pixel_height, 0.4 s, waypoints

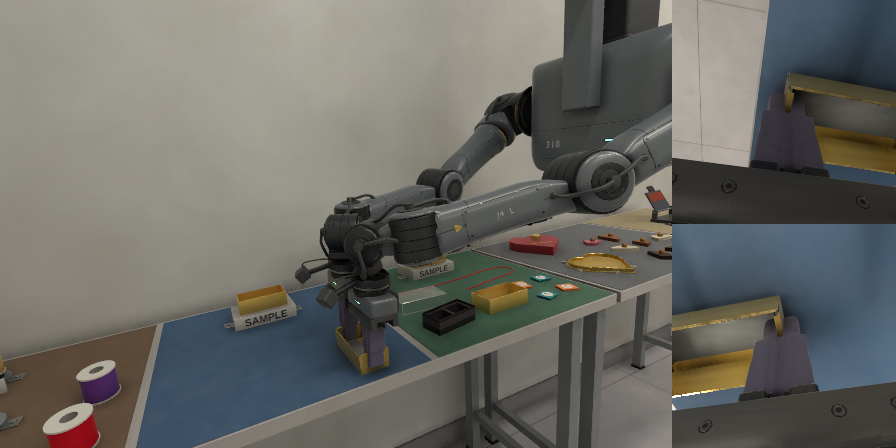R -9 351 653, -5 100 1, -37 -3 93, 3. L 32 351 547, -4 100 -4, -37 3 93, 3. Base. Camera 377, -2 19 98, 100 10 0

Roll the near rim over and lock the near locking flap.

R348329026501500500519 L373356026500500500519 B500500500
